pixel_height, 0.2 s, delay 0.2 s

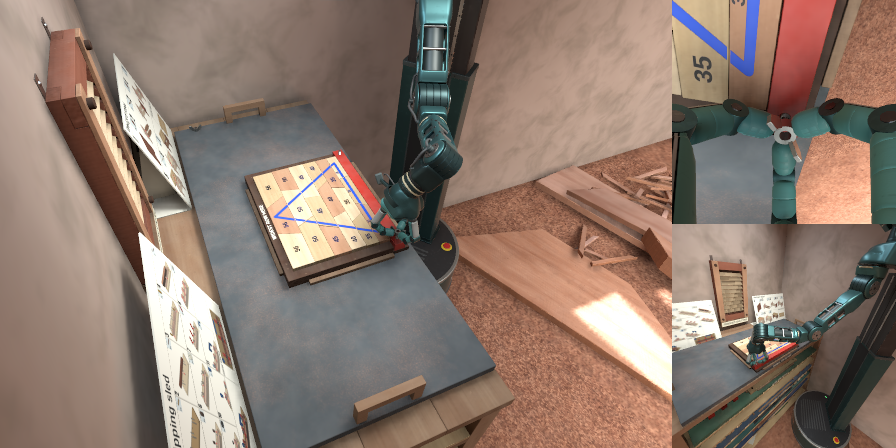R 157 803 734, 0 100 0, 100 0 5, 14, tips 0 -16 135, 14 8 135, -12 7 135. Base. Camera 872, 0 72 69, 100 -1 0

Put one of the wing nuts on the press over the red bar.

R396236062500500500486t500501500i496498498m502498499 B500500500
